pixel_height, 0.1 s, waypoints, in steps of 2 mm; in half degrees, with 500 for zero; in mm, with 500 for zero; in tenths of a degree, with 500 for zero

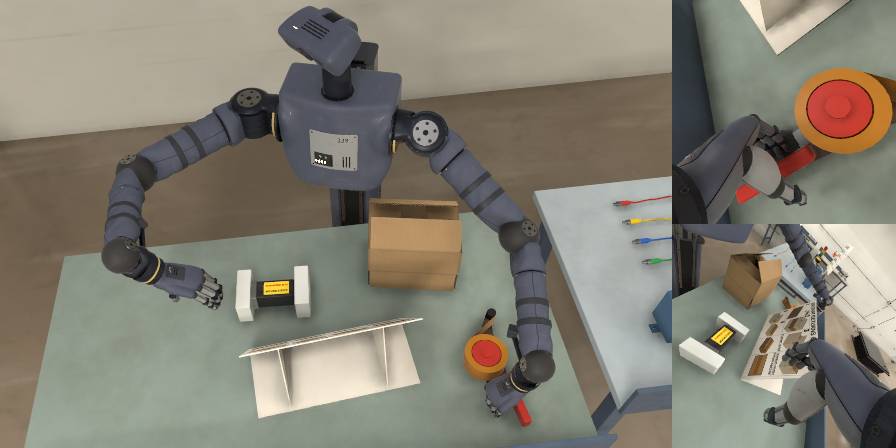R -369 1176 727, 2 100 0, 100 -2 6, 78, tips 15 1 124, 21 93 125, 4 93 125, -12 94 122, -27 95 107. L 363 1474 606, 38 91 18, 89 -41 20, 55, tips 15 7 124, 21 -63 125, 4 -63 125, -13 -65 122, -28 -88 110. Base. Camera 2273, -3 79 62, 100 4 0

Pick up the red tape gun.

R195295549500501500501t500500500i500500500m500500500r500500500l500500500 L506393399500499500491t500479500i501493500m500492502r500499500l500498499 B501500500
